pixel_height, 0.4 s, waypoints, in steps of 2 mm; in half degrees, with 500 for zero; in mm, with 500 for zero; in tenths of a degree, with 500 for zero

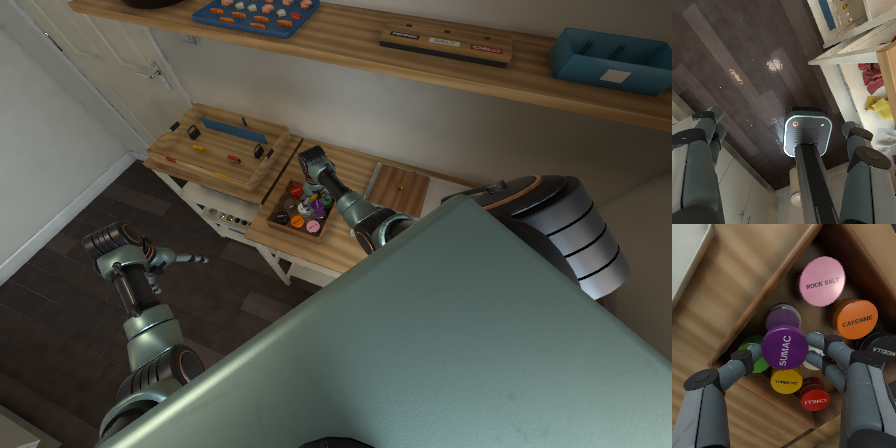R -72 738 493, -1 100 -1, -91 -1 -41, 46, tips 0 -32 145, 12 31 146, -12 31 146. L -477 678 196, 0 100 0, 82 0 58, 126, tips 0 75 145, 12 -74 147, -12 -74 147. Base. Camera 1684, 0 88 48, 100 0 0

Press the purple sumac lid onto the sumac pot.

R317204472500499499486t500509498i500494499m500493499 L180272503500500500500 B500500500
